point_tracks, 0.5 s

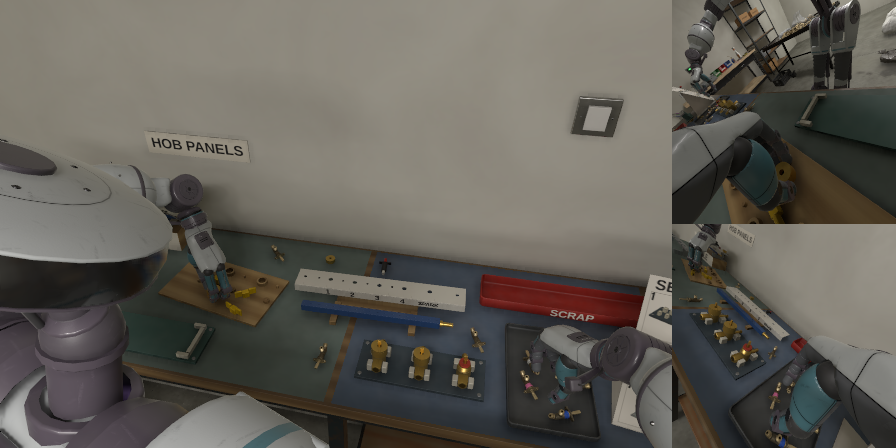R 398 294 1028, -5 75 66, -19 -66 73, 28, tips 21 24 153, 22 91 155, 9 54 93. L -309 164 1359, 3 80 60, -64 -44 63, 28, tips 21 -32 153, 33 -79 154, 9 -82 154. Base. Camera 954, -3 -81 -59
0: (566.1, 340.0, 0.948)
1: (551.0, 389.5, 1.010)
2: (539.0, 367.5, 1.045)
3: (0.021, 0.024, 0.153)
4: (0.022, 0.091, 0.155)
5: (0.009, 0.054, 0.093)
10: (203.3, 251.8, 1.288)
11: (207.1, 283.8, 1.374)
12: (216.5, 293.7, 1.344)
13: (0.021, -0.032, 0.153)
14: (0.033, -0.079, 0.154)
15: (0.009, -0.082, 0.154)
base: (0.000, 0.000, 0.000)

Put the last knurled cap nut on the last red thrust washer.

0: (566.2, 340.1, 0.948)
1: (551.0, 389.5, 1.010)
2: (539.2, 367.8, 1.045)
3: (0.021, 0.025, 0.153)
5: (0.009, 0.055, 0.093)
10: (201.3, 233.3, 1.252)
11: (206.6, 268.9, 1.334)
12: (213.5, 275.5, 1.313)
13: (0.022, -0.043, 0.151)
14: (0.033, -0.074, 0.153)
15: (0.009, -0.076, 0.152)
